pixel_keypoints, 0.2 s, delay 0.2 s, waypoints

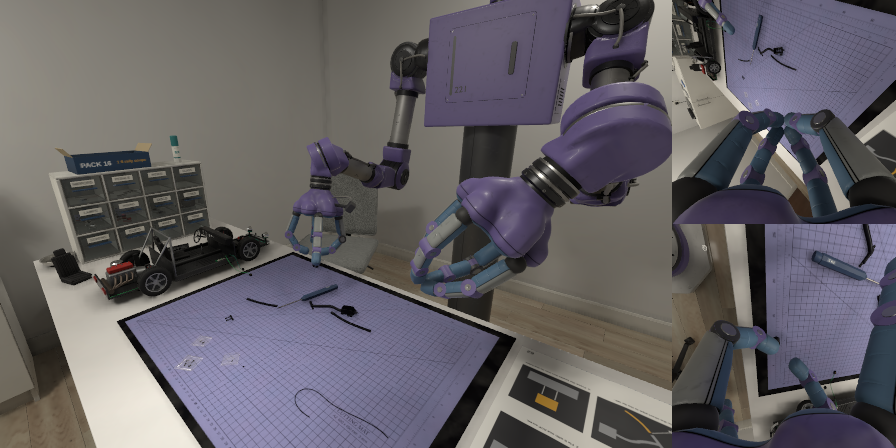R -61 84 859, -10 99 10, -99 -9 -10, 26, tips 0 -23 163, 146 0 158, 0 23 163, -146 0 158. L 136 77 460, -60 65 48, 77 29 57, 8, tips 0 14 179, 13 0 179, 0 -14 178, -13 0 179. Camera 390, -3 -95 -31

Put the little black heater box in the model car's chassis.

R477484486486546515469550491t500500500i500500501m500500500r501500500 L657498500596579503583572497t500500501i500500500m500500500r500500500
